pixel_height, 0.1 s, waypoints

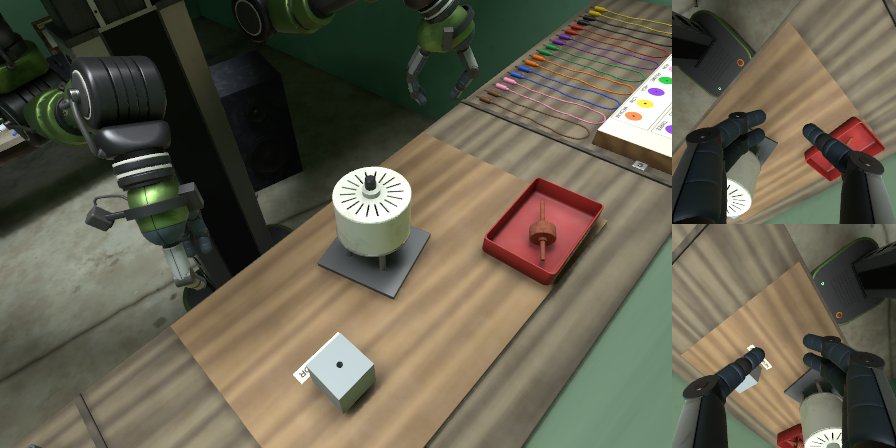R -242 443 331, 0 100 0, -24 0 97, 42, tips 0 -30 145, 12 29 146, -12 28 146. L 138 439 677, -3 100 0, 100 3 -9, 40, tips 0 29 145, 12 -28 147, -12 -28 147. Base. Camera 658, -9 75 65, 99 11 0

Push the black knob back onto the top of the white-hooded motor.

R195262215501499500500t500501500i500499500m500499500 L447082214501499497501t500501500i500499500m500499500 B500500500
